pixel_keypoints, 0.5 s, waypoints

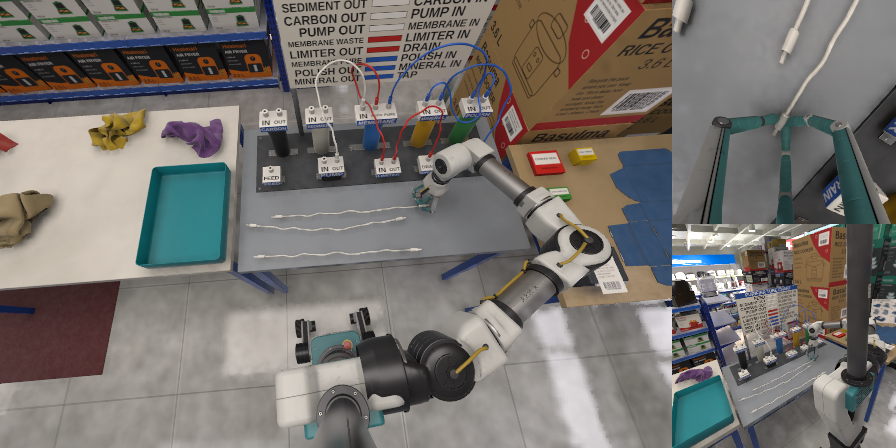R 330 -74 1064, 1 36 93, -10 -93 36, 8, tips 0 -14 198, 6 7 197, -5 7 197. Base. Camera 1739, -1 -36 -93

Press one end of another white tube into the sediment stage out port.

R586449505585473504584467500t500518494i484488493m515488492 B500500500
